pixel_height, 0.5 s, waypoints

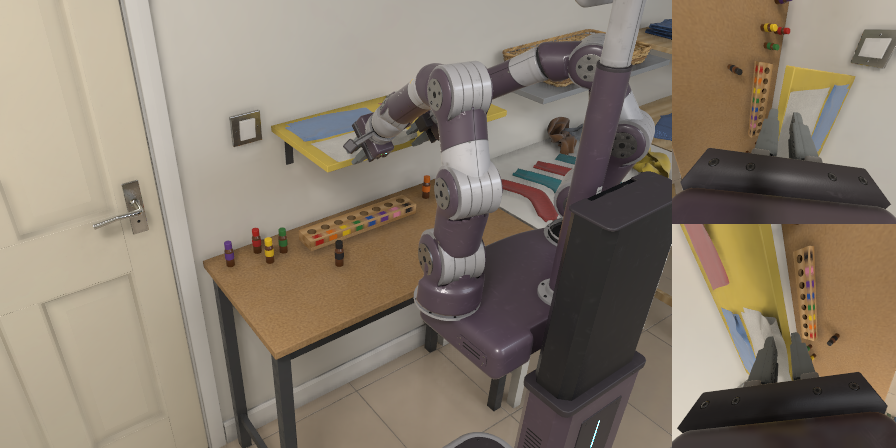R 189 653 1413, -38 71 59, 39 70 -60, 22. L 37 653 1318, -38 73 58, -40 -69 60, 19. Base. Camera 1027, -1 54 84, 100 2 0

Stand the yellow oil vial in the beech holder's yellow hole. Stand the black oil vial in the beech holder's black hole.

R420132390490500494503 L361150391491500493506 B500500500
